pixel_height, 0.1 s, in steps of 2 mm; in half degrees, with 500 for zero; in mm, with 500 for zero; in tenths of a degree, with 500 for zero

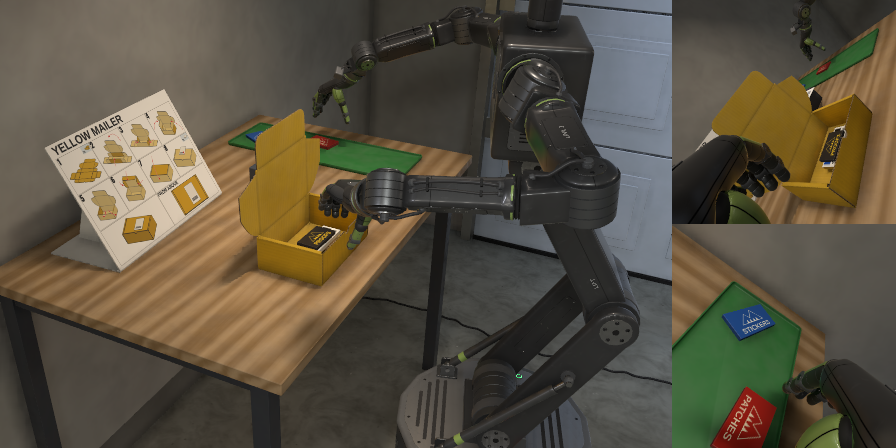R -6 758 2048, 1 100 0, -82 1 57, 96, tips 15 -11 123, 21 101 126, 4 105 126, -12 105 122, -28 103 103. L 28 647 1170, -24 93 28, 23 34 -91, 60, tips 15 -9 125, 21 -84 125, 4 -84 125, -13 -85 122, -27 -87 109. Base. Camera 1655, 1 48 88, 100 -1 0

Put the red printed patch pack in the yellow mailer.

R324125433500501500500t500500500i500504499m500499500r500500500l500500500 L346226504500500500501t500500500i500499501m500500500r500500500l500500500 B500500500
